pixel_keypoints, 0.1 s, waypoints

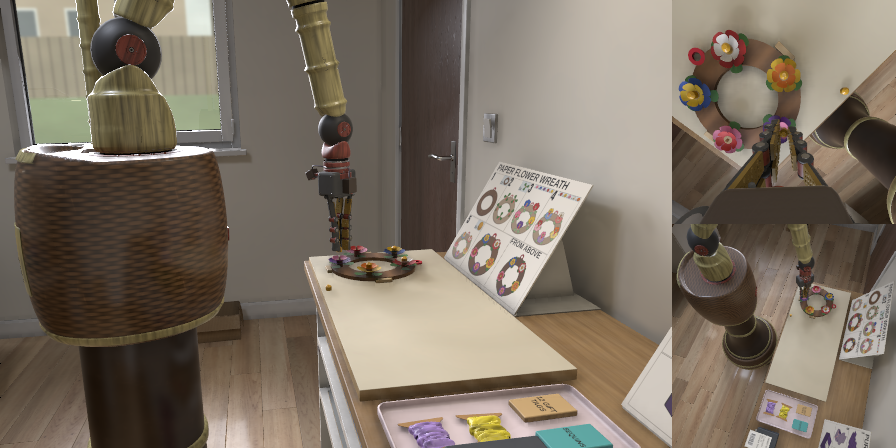R 7 46 1365, 3 98 22, -60 19 -78, 12. Base. Camera 445, -2 -97 -22

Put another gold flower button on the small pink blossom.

R501461511505529510499532514 B500500500
